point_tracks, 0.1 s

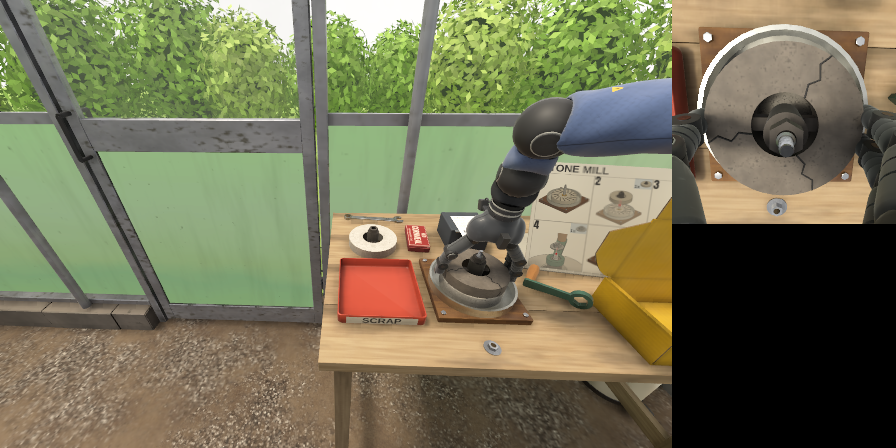R 341 109 671, 3 74 67, 100 3 -8, 142, tips 0 -84 177, 15 82 179, -15 81 179. Base. Head 7 32. Camera 1332, 0 -84 -54
0: (492.0, 232.3, 0.591)
1: (440.5, 266.1, 0.677)
2: (509.4, 269.1, 0.665)
3: (0.000, -0.084, 0.177)
4: (0.015, 0.082, 0.179)
5: (-0.015, 0.081, 0.179)
base: (0.000, 0.000, 0.000)
head: (0.120, 0.566)

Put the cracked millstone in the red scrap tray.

0: (493.0, 230.5, 0.588)
1: (444.2, 264.8, 0.674)
2: (506.9, 267.6, 0.663)
3: (0.000, -0.069, 0.180)
4: (0.015, 0.070, 0.181)
5: (-0.015, 0.069, 0.182)
